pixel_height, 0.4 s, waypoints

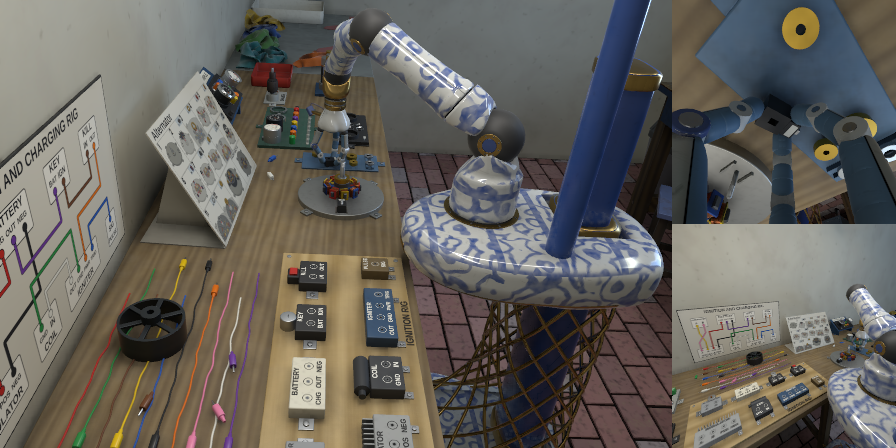R 28 713 1546, 0 100 0, 94 0 33, 25, tips 0 -28 147, 12 8 148, -17 8 150. Base. Camera 743, 3 52 86, 100 -5 0

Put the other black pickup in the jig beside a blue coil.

R334150059499437500485t500504499i489496495m508498497 B500500500
